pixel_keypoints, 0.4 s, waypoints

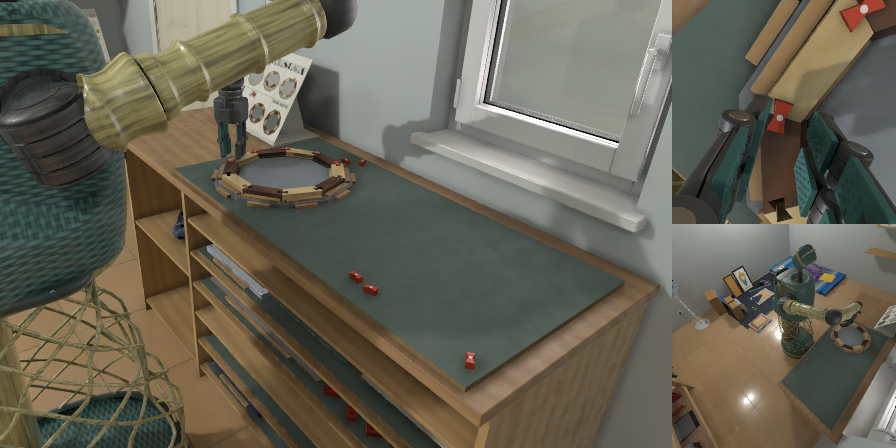R -288 -207 1539, -5 88 47, 97 15 -19, 30. Base. Camera 625, 5 -88 -46

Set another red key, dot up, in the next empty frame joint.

R420345416412412417430413423 B500500500
